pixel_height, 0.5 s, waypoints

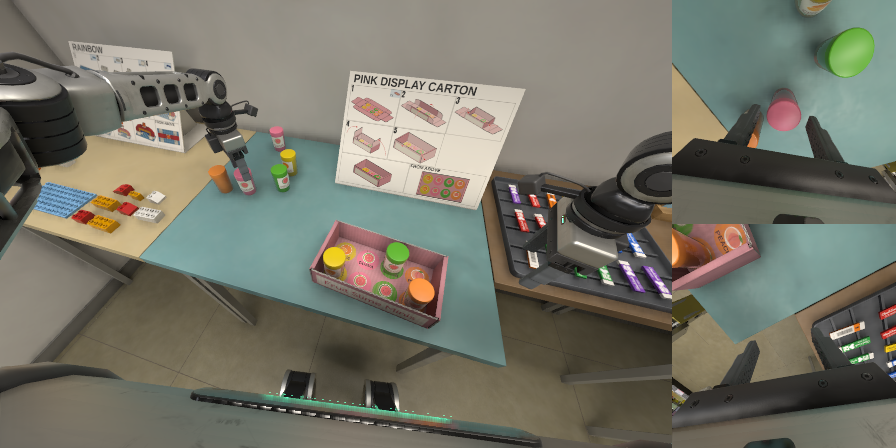R 346 356 190, 0 100 0, 52 0 85, 73. L -265 399 504, 0 100 0, 61 0 -80, 65. Base. Head 6 52. Camera 483, 0 79 61, 100 0 0

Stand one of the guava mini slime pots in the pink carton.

L241171077500500500498
